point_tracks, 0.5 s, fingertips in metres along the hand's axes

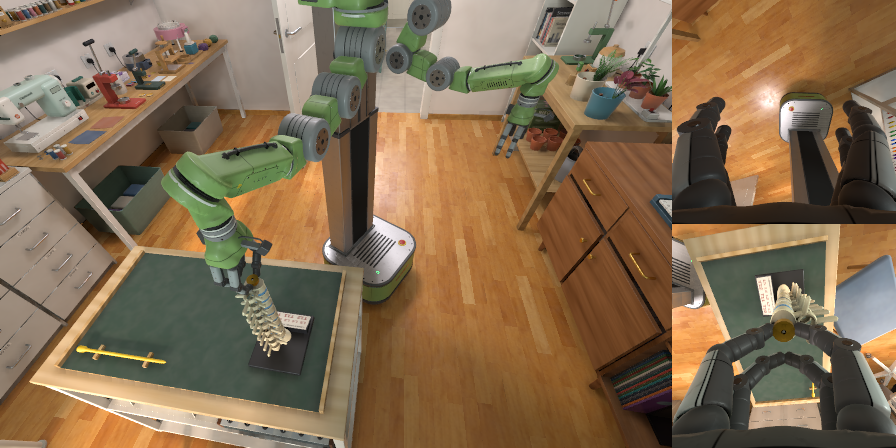R -191 112 636, 6 68 73, -26 71 -65, 18, tips 18 -17 147, 18 17 146, -18 6 142, -18 -5 142. L 636 -294 1109, 6 69 73, -63 59 -51, 126, tips 18 74 147, 18 -74 147, -18 -74 147, -18 74 147. Base. Camera 877, -6 -69 -72
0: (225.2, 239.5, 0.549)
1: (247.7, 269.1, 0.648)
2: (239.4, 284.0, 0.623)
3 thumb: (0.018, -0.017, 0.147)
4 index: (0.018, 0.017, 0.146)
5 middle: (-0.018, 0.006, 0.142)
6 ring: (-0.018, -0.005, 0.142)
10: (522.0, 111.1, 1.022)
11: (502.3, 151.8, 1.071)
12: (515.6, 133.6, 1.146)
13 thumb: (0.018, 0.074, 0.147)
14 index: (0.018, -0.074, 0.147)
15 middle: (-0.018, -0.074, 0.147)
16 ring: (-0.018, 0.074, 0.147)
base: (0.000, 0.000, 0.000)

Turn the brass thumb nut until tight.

0: (226.8, 238.1, 0.551)
1: (248.4, 271.0, 0.645)
2: (241.6, 279.4, 0.631)
3 thumb: (0.018, -0.003, 0.141)
4 index: (0.017, -0.002, 0.139)
5 middle: (-0.018, -0.001, 0.139)
6 ring: (-0.018, 0.001, 0.139)
10: (522.0, 111.1, 1.022)
11: (502.3, 151.9, 1.072)
12: (515.7, 133.6, 1.146)
